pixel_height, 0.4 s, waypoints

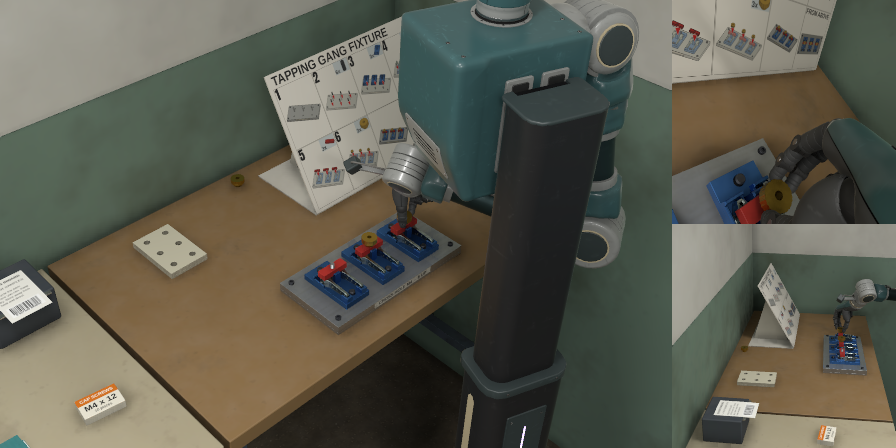R 130 1076 1380, -1 100 6, 26 -6 97, 22, tips 15 27 124, 24 64 125, 6 63 125, -10 43 56, -22 42 51. Base. Camera 1159, 0 62 78, 100 0 0

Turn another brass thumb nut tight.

R402213083500560500502t500499500i500501500m500501500r500500500l501499501 B500500500
